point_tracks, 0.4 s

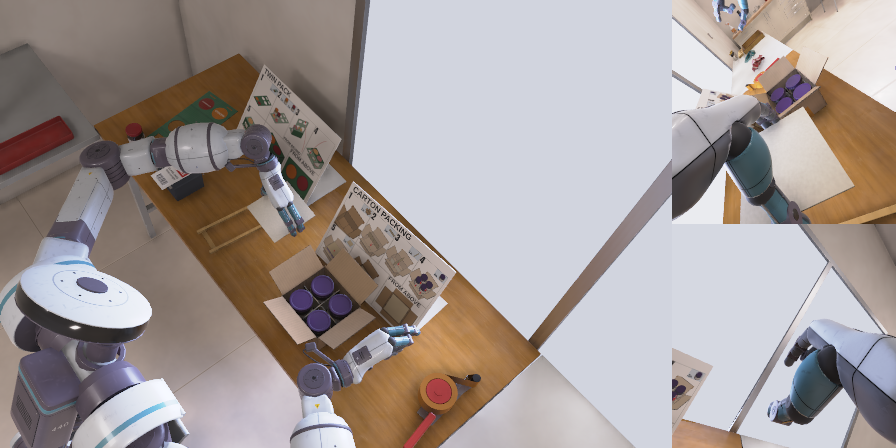R 166 291 1565, 72 3 70, 56 -63 -54, 44, tips 21 14 153, 22 102 155, 9 54 93. L -171 -34 1950, 2 49 87, -60 -69 41, 119, tips 23 30 142, 30 -141 147, 6 -141 148. Base. Camera 1828, 5 -54 -84
0: (369.2, 346.0, 1.482)
1: (394.3, 347.7, 1.583)
2: (410.1, 334.1, 1.548)
3: (0.021, 0.014, 0.153)
4: (0.022, 0.102, 0.155)
5: (0.009, 0.054, 0.093)
10: (275.4, 190.9, 1.845)
11: (267.0, 196.6, 1.978)
12: (292.2, 227.6, 1.921)
13: (0.023, 0.030, 0.142)
14: (0.030, -0.141, 0.147)
15: (0.006, -0.141, 0.148)
base: (0.000, 0.000, 0.000)

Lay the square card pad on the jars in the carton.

0: (369.3, 345.9, 1.482)
1: (394.4, 347.6, 1.583)
2: (410.2, 334.0, 1.548)
3: (0.022, 0.014, 0.153)
10: (285.8, 206.1, 1.772)
11: (277.7, 210.2, 1.906)
12: (304.6, 242.5, 1.849)
13: (0.021, 0.030, 0.143)
14: (0.030, -0.136, 0.149)
15: (0.006, -0.139, 0.148)
